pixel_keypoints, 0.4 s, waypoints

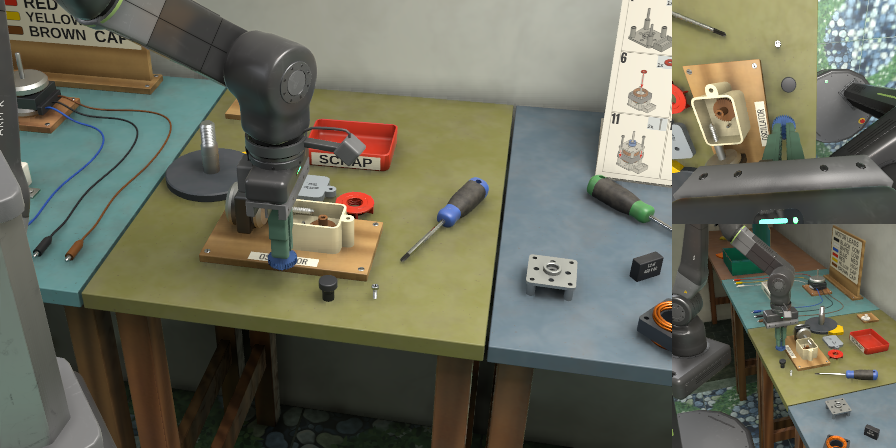R -65 24 1104, 1 83 56, -21 55 -81, 6. Base. Camera 700, -1 -83 -56

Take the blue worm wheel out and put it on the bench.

R440437511447555508443570511 B500500500
